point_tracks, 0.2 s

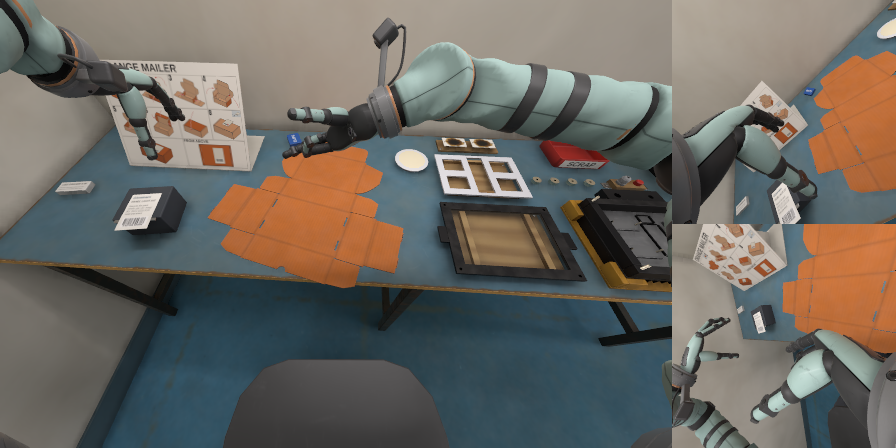R -62 -120 324, -92 24 -32, -28 21 94, 61, tips 13 -11 103, 13 89 104, 5 37 62. L -272 -145 370, 0 56 83, 0 83 -56, 81, tips 13 10 103, 18 -89 104, 3 -90 105. Base. Head 0 46. Camera 553, 0 -56 -83
0: (366.1, 127.6, 0.362)
1: (293.8, 118.4, 0.286)
2: (288.1, 151.2, 0.362)
3: (0.013, -0.011, 0.103)
4: (0.013, 0.089, 0.104)
5: (0.005, 0.037, 0.062)
10: (101.0, 40.2, 0.271)
11: (149.8, 152.5, 0.342)
12: (176.1, 113.8, 0.399)
13: (0.013, 0.010, 0.103)
14: (0.018, -0.089, 0.104)
15: (0.003, -0.090, 0.105)
base: (0.000, 0.000, 0.000)
head: (0.002, 0.799)

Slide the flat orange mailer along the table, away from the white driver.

0: (364.3, 125.8, 0.371)
1: (305.9, 57.4, 0.290)
2: (283.6, 109.3, 0.350)
3: (0.013, -0.010, 0.103)
4: (0.014, 0.089, 0.104)
5: (0.005, 0.036, 0.062)
10: (101.2, 40.1, 0.271)
11: (149.8, 152.4, 0.342)
12: (176.1, 113.7, 0.399)
